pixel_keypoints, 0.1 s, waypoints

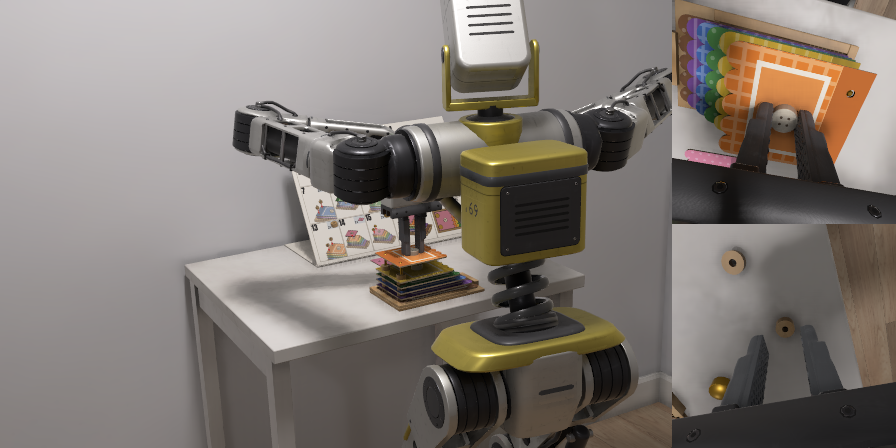R 399 40 1919, 5 96 29, 95 -14 29, 29. L 150 46 1756, 5 96 29, -90 17 -40, 20. Base. Camera 653, -5 -96 -29

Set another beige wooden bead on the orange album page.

R684446500 L573448500571537503580534498 B501500500
